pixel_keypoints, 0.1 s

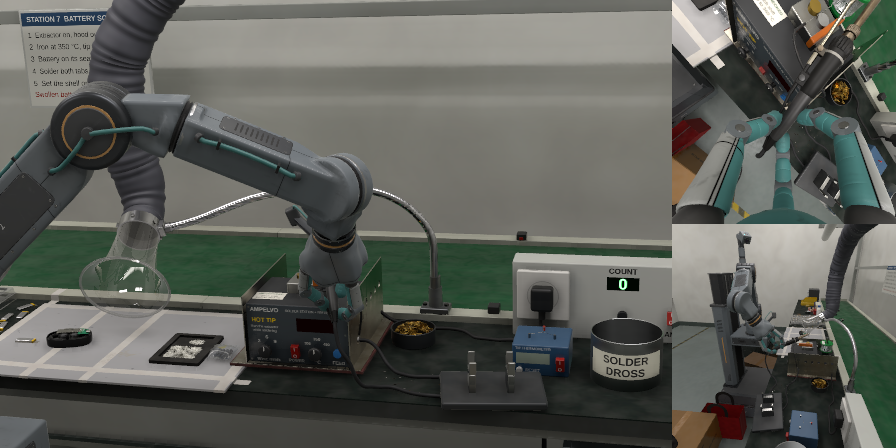R -5 114 1643, -1 64 77, 98 -13 12, 21, tips 0 -10 149, 18 15 147, -19 9 146. Camera 706, -5 -96 -28

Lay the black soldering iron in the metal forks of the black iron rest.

R502525504503606503521604498t500521488i494482494m504488496
